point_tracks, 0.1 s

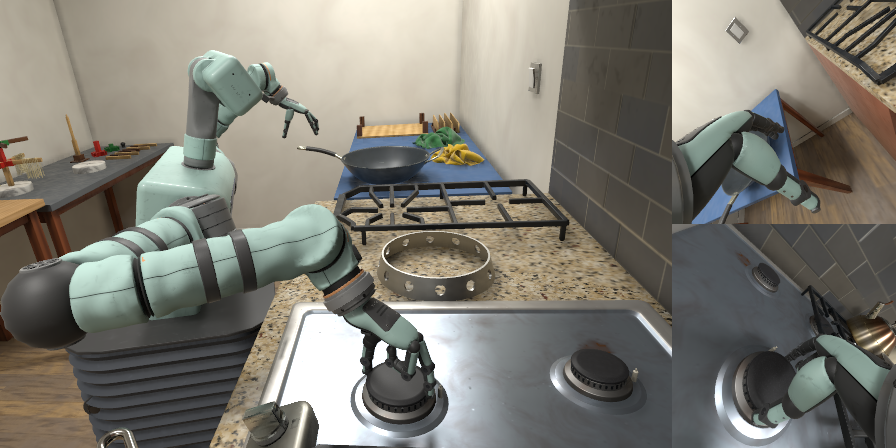R 77 194 564, 8 92 38, 84 15 -53, 50, tips 13 -3 104, 13 82 105, 6 38 53. L -111 -282 1403, 7 92 38, -98 13 -12, 81, tips 13 10 103, 18 -89 104, 3 -90 105. Base. Camera 547, -7 -92 -38
0: (393.6, 295.1, 0.518)
1: (371.5, 368.6, 0.582)
2: (422.4, 387.1, 0.545)
3: (0.013, -0.003, 0.104)
4: (0.013, 0.082, 0.105)
5: (0.006, 0.038, 0.053)
10: (295.2, 92.8, 1.357)
11: (283.2, 134.2, 1.397)
12: (315.2, 130.9, 1.409)
13: (0.013, 0.010, 0.103)
14: (0.018, -0.089, 0.104)
15: (0.003, -0.090, 0.105)
base: (0.000, 0.000, 0.000)

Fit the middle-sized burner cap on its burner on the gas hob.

0: (395.1, 295.8, 0.516)
1: (377.6, 371.1, 0.576)
2: (418.0, 385.9, 0.547)
3: (0.012, 0.012, 0.105)
4: (0.013, 0.065, 0.106)
10: (294.9, 92.8, 1.357)
11: (282.9, 134.2, 1.397)
12: (315.0, 130.9, 1.409)
